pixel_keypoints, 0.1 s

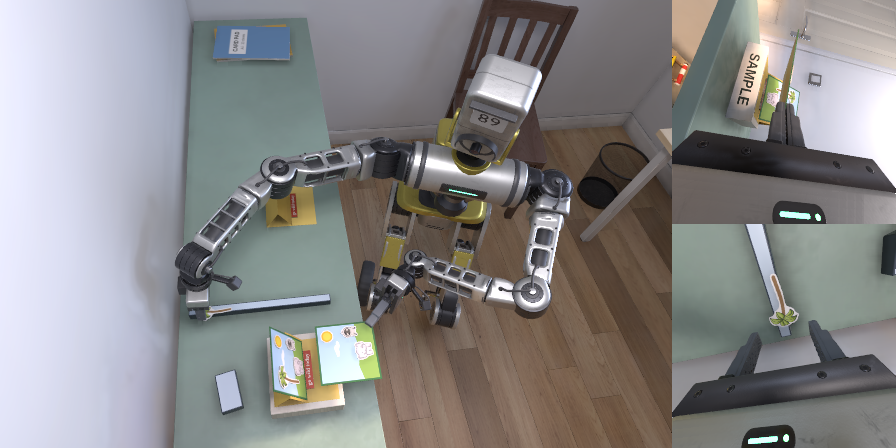R -331 193 1119, -16 56 82, 13 83 -54, 67. L 84 239 1102, -61 64 -47, 5 -56 -83, 0. Base. Camera 1142, 6 -55 -83

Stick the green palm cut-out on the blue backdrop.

R363583504 L560593500534643503533646497 B500500500
